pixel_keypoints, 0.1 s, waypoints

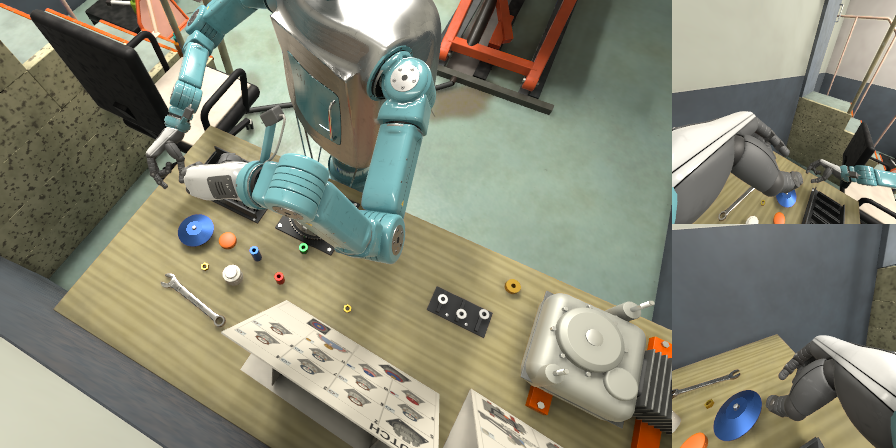R -431 -113 1026, 28 94 22, -94 32 -15, 16, tips 15 25 124, 16 69 125, 6 43 74. L -203 -100 635, -27 -39 88, 94 -32 15, 17, tips 15 -24 124, 15 -69 125, 6 -44 75. Base. Camera 977, -1 -44 -90

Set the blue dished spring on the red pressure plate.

R320369501346432501329439500t500500500i500500500m500500500 L375441505385405503366413504t500500500i500500500m500501500 B500500500
